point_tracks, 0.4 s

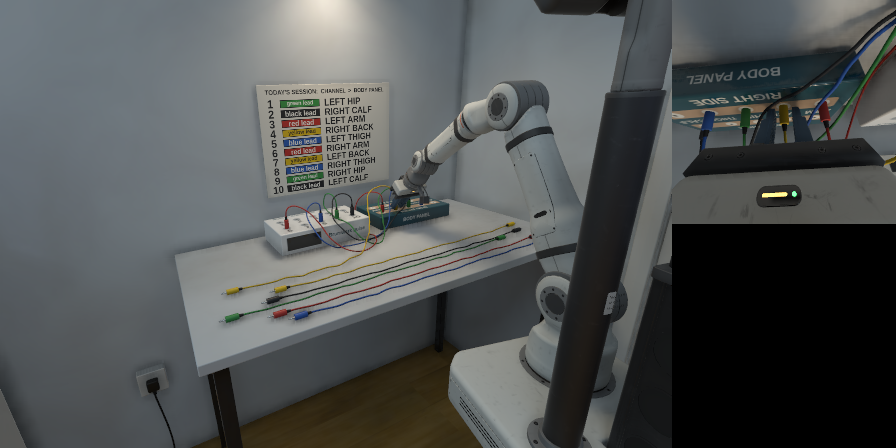R 222 -70 1273, -25 54 81, -90 18 -39, 22. Base. Camera 427, -4 -95 -32
0: (410.3, 182.6, 1.176)
1: (401.3, 202.6, 1.282)
2: (391.5, 204.5, 1.265)
base: (0.000, 0.000, 0.000)

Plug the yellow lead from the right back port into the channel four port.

0: (420.2, 167.7, 1.107)
1: (410.3, 191.3, 1.210)
2: (399.8, 192.6, 1.194)
base: (0.000, 0.000, -0.001)
